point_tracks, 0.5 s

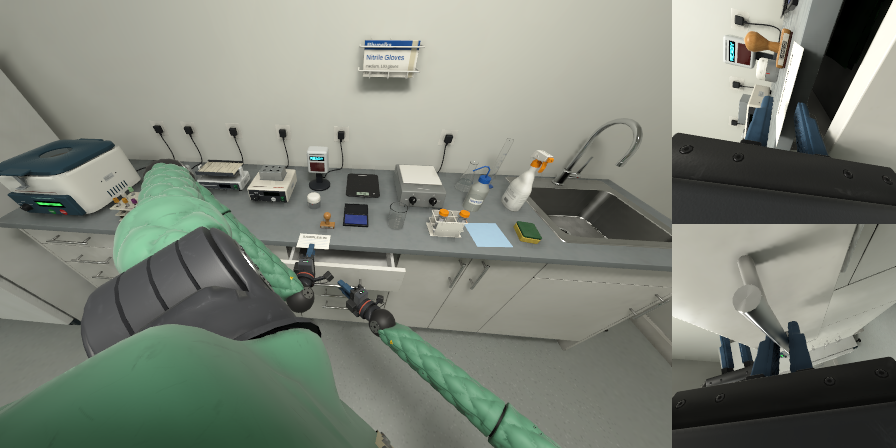R 20 239 876, -63 -43 64, -1 84 54, 12. L -93 100 863, 9 -63 77, -1 77 64, 26. Camera 803, 0 -74 -68
0: (362.0, 304.3, 0.799)
1: (340.3, 281.2, 0.867)
2: (340.1, 286.8, 0.885)
10: (304.9, 274.1, 0.771)
11: (311.3, 253.0, 0.877)
12: (310.5, 244.7, 0.848)

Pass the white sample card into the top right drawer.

0: (362.1, 304.4, 0.799)
1: (340.4, 282.2, 0.871)
2: (340.3, 285.7, 0.882)
10: (306.2, 269.0, 0.785)
11: (312.3, 249.0, 0.892)
12: (311.6, 240.6, 0.863)
